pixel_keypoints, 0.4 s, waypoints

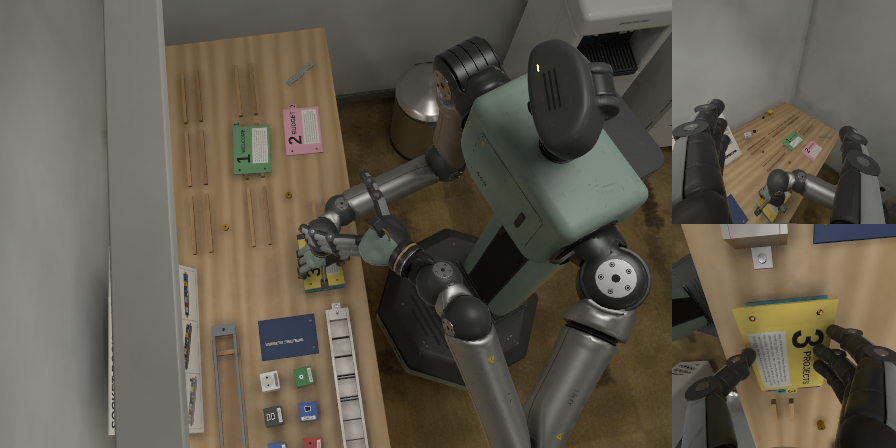R -32 105 1769, 1 35 94, -99 14 -4, 66, tips 0 -42 145, 23 55 146, 0 42 147, -23 43 147. L 4 -30 1215, -71 -55 45, 68 -71 20, 126, tips 0 76 145, 23 -74 147, 0 -74 147, -23 -74 147. Base. Camera 1758, -1 -33 -94

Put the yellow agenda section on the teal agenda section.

R485536500500555500472561501t500509499i500488500m500500500r500500500 L551529500529431500474517500 B500500500
